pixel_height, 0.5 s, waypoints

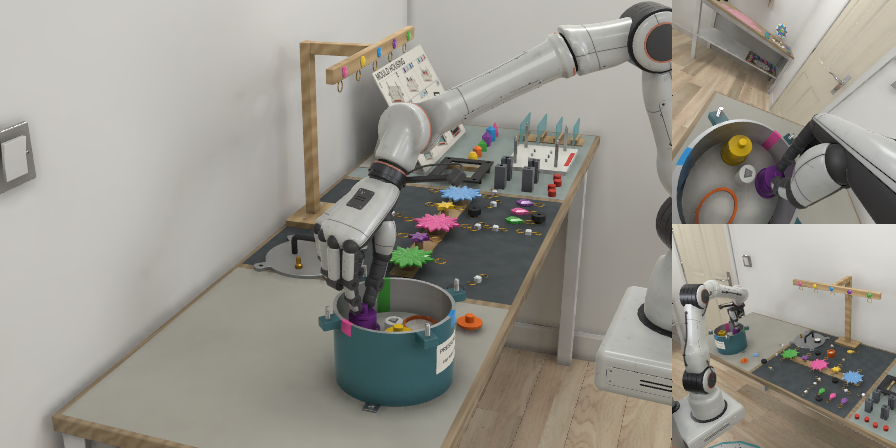R 24 662 1311, -3 100 -4, -71 -5 -71, 2, tips 21 48 177, 23 79 179, 9 62 98, -14 58 87, -31 57 79. Base. Camera 790, -1 37 93, 100 3 0

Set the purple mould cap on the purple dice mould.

R360299128500500500498t501506499i501494498m500500500r500501500l501501500 B500500500
